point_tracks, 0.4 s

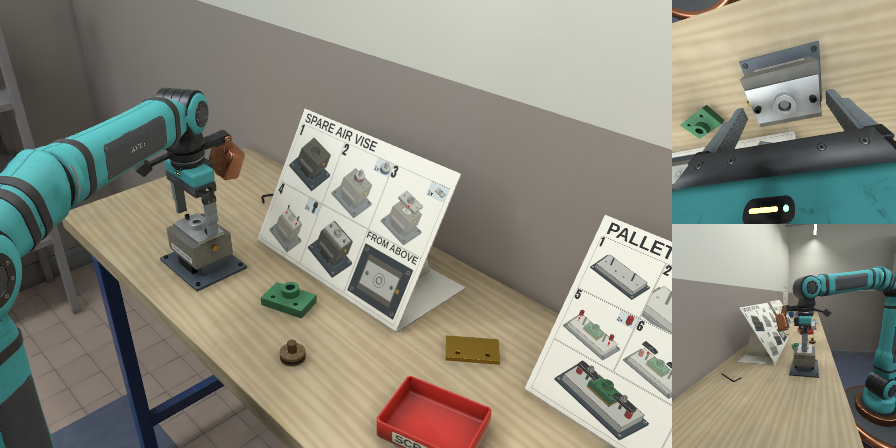R -278 -13 1351, 2 86 52, -65 -38 66, 110. Camera 1678, -3 -85 -52
0: (187.1, 162.1, 1.289)
1: (212.7, 229.0, 1.308)
2: (178.9, 204.7, 1.394)

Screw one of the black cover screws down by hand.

0: (186.4, 156.6, 1.284)
1: (212.1, 223.9, 1.303)
2: (178.2, 199.8, 1.388)
